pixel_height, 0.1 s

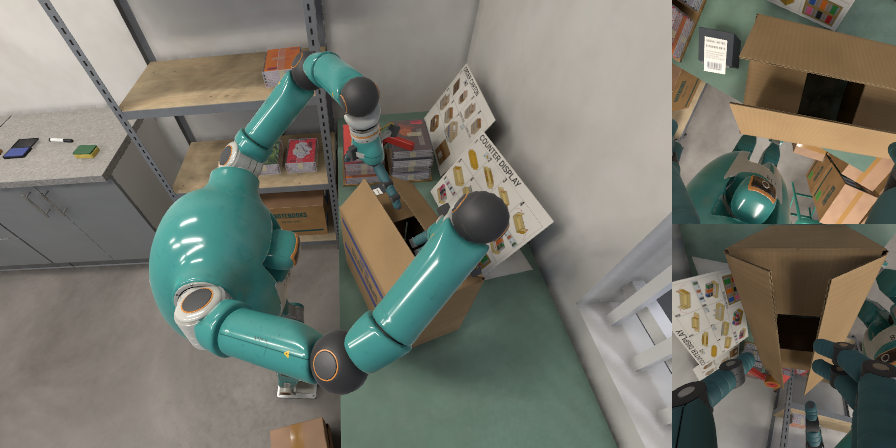R 160 574 413, -2 87 49, -92 17 -35, 58, tips 0 -38 145, 12 37 147, -12 37 147. L 40 580 591, 11 99 4, 48 -2 -88, 126, tips 0 102 126, 12 -101 130, -12 -101 129. Base. Camera 1015, -7 78 63, 100 9 0

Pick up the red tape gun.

R437237440500500500501t500500500i500500500m500500500 L372182434500500500500t500500499i500498498m500499499 B495499503
